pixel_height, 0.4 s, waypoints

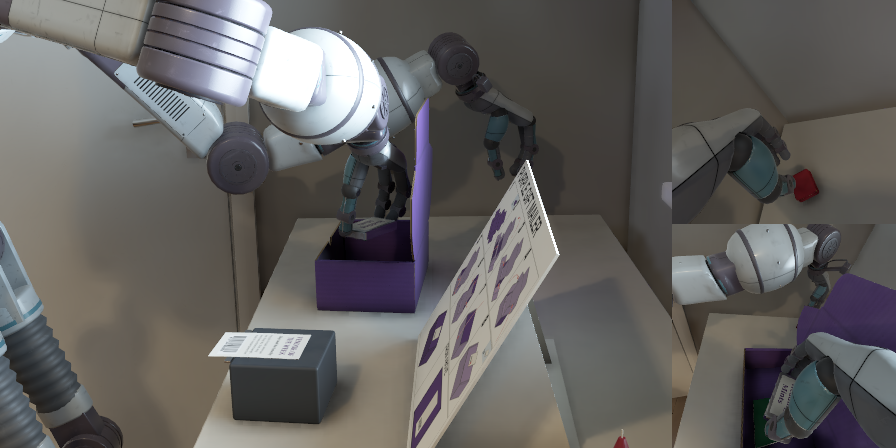R 35 417 1507, -20 97 16, 64 0 76, 80, tips 22 7 153, 30 106 155, 6 107 155. L 324 415 1819, 0 100 0, -89 0 -45, 26, tips 21 -34 153, 30 -81 155, 6 -81 154. Base. Camera 543, -1 27 96, 100 4 0

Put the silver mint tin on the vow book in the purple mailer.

R367236094500500500485t501515500i500491500m500495500 L508168128500500500501t500500500i500500500m500500500 B500500500
